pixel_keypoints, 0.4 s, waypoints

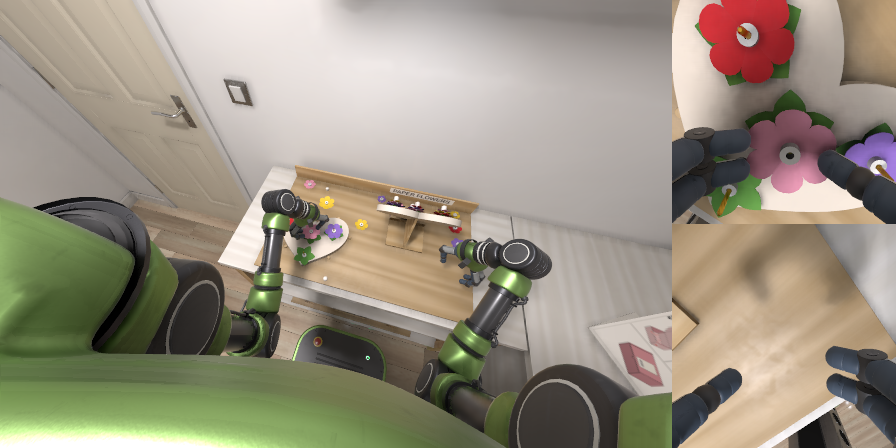R 375 146 727, 0 51 86, 63 66 -40, 62, tips 0 -40 139, 12 39 140, -12 39 140. L -97 30 854, 0 51 86, 92 -34 20, 46, tips 0 32 130, 12 -31 131, -12 -31 130. Base. Camera 811, 0 -51 -86

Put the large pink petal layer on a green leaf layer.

R635544501606554498626579503t500500500i500500500m500500500 L471489527480511522468518525t500498499i500503499m500501500 B500500500
